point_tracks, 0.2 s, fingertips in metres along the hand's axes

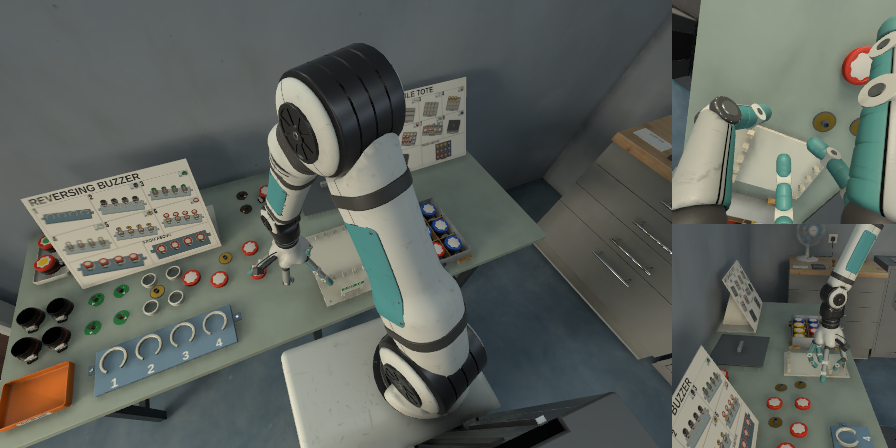R -121 125 877, 0 58 81, 14 -81 57, 54, tips 0 -35 147, 113 -37 129, 21 29 147, -21 28 147, -110 -36 132. Base. Camera 1687, 0 -58 -82
0: (287.5, 244.7, 0.780)
1: (289.9, 278.5, 0.856)
2: (295.7, 255.3, 0.899)
3 thumb: (0.000, -0.035, 0.147)
4 index: (0.113, -0.037, 0.129)
5 middle: (0.021, 0.029, 0.147)
6 ring: (-0.021, 0.028, 0.147)
7 little: (-0.110, -0.036, 0.132)
base: (0.000, 0.000, 0.000)

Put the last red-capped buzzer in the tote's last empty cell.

0: (287.7, 244.7, 0.780)
1: (290.0, 278.4, 0.856)
2: (295.7, 255.3, 0.899)
4 index: (0.113, -0.037, 0.130)
7 little: (-0.113, -0.037, 0.128)
base: (0.010, 0.056, 0.000)
